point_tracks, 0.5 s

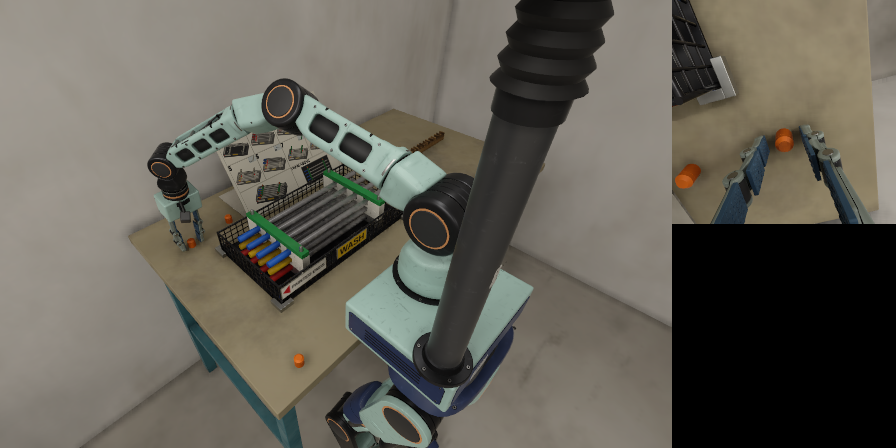R -423 44 1065, -9 69 72, -71 47 -53, 44. Base. Camera 752, -1 -76 -65
0: (180.4, 208.7, 0.978)
1: (199.4, 232.9, 1.082)
2: (179.2, 243.7, 1.048)
base: (0.000, 0.000, 0.000)

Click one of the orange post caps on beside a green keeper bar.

0: (180.3, 208.9, 0.977)
1: (192.5, 236.7, 1.069)
2: (186.2, 240.1, 1.059)
